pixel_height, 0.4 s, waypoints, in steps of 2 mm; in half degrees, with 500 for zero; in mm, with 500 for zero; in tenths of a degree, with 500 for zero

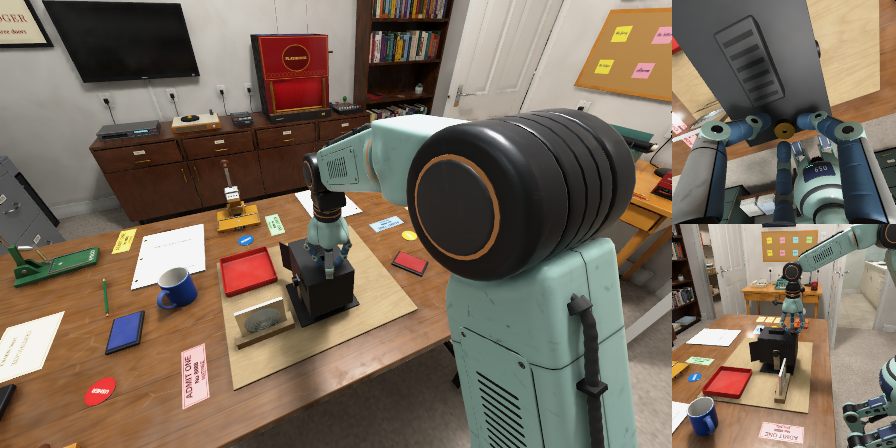R -17 471 456, 0 100 0, 89 0 -45, 35, tips 0 -26 146, 22 13 146, -22 13 146. Base. Camera 1431, 0 60 80, 100 0 0

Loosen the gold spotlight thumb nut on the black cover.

R329269475500500500470t500513495i484491493m515490493 B500500500
